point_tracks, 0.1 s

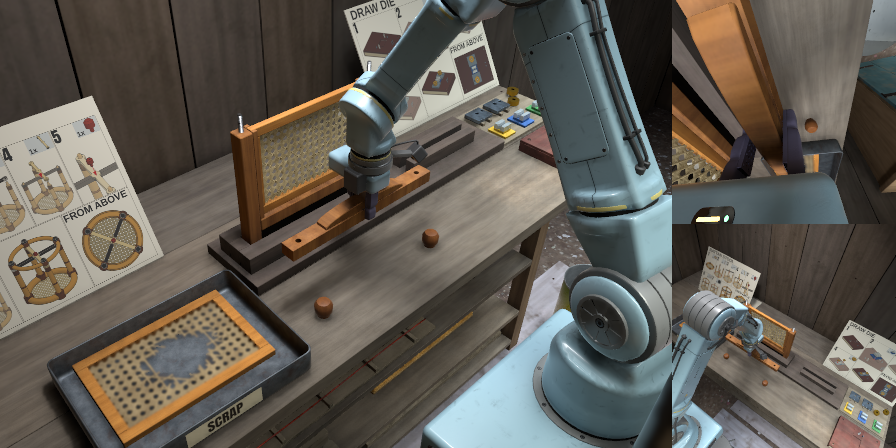R 53 -23 1073, -1 78 62, 67 47 -57, 27. Base. Camera 779, 0 -78 -63
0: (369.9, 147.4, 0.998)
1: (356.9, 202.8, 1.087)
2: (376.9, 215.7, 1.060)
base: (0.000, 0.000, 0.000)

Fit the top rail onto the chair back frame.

0: (371.3, 112.2, 0.960)
1: (363.6, 176.3, 1.041)
2: (372.5, 181.6, 1.029)
